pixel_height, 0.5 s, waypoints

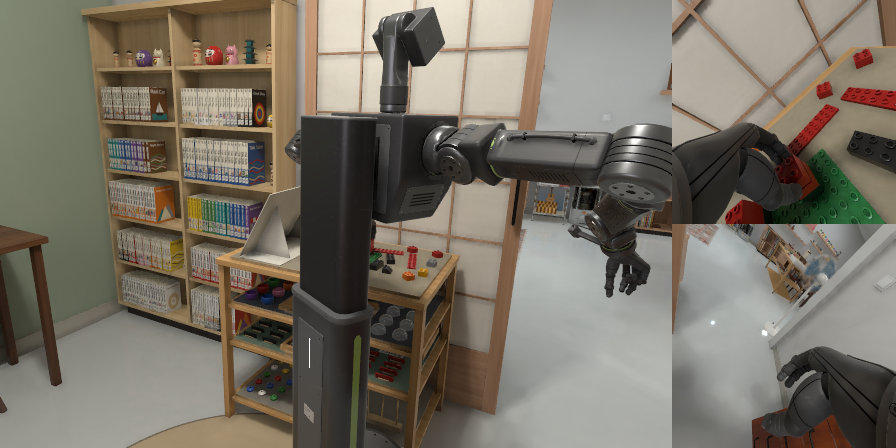R 648 379 912, 0 100 0, 91 0 41, 41, tips 13 12 105, 20 66 106, 5 66 105, -8 33 55, -18 33 50. L 146 500 1660, 1 100 0, -44 1 -90, 26, tips 12 -19 104, 19 -58 105, 5 -58 105, -9 -35 47, -18 -36 42. Base. Camera 578, 1 25 97, 100 -3 0

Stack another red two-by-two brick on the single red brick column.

R617290198500500500501t500500500i500500500m500500500r500500499l500500500 L368240073500500500486t502477493i499512496m499511496r500501501l500500500 B500500500
